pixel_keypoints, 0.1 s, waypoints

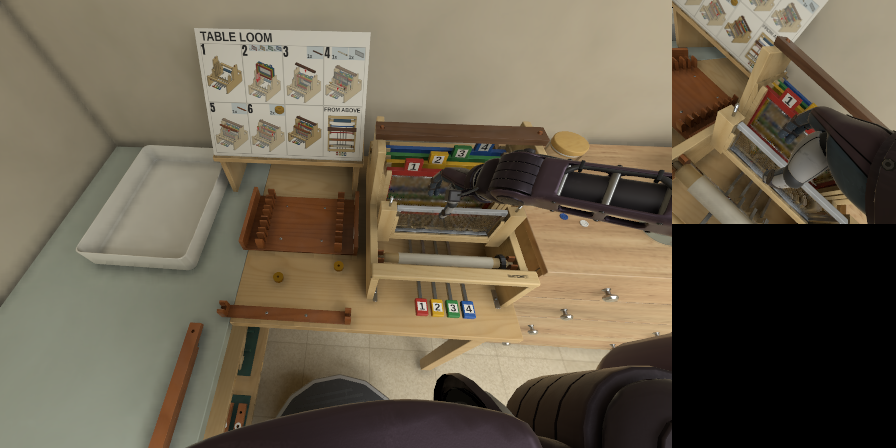R 216 -46 604, -13 56 82, -10 -83 55, 47, tips 13 9 105, 20 68 106, 6 69 105, -8 34 55, -18 33 50. Base. Head -10 56. Camera 1487, 0 -56 -83

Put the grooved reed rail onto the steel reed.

R591420469575505467561463473t500500500i500500500r500500499l500500500 B500500500 E501499
